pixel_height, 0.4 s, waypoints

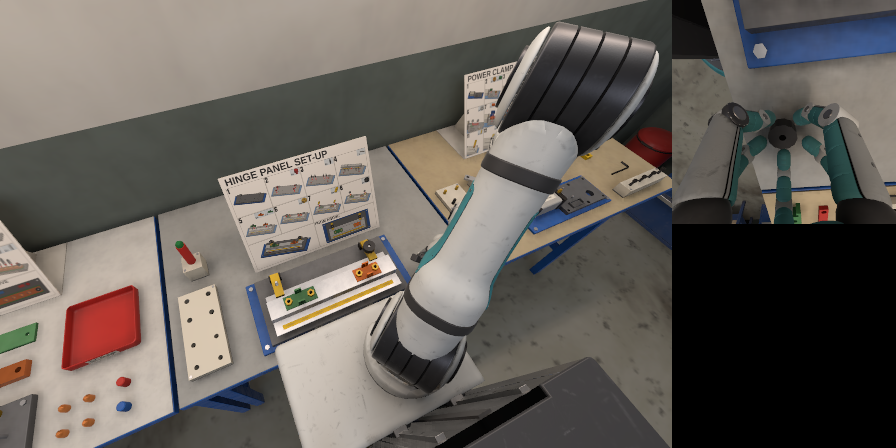R 298 793 386, 0 100 0, 60 0 80, 45, tips 0 -30 147, 29 -10 146, 19 25 146, -18 25 147, -29 -9 147. Base. Head -23 55. Camera 818, 0 82 57, 100 0 0

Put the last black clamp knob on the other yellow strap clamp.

R436268022500500500487t500508500i494502500m497496500r505494500l508502500 B500500500
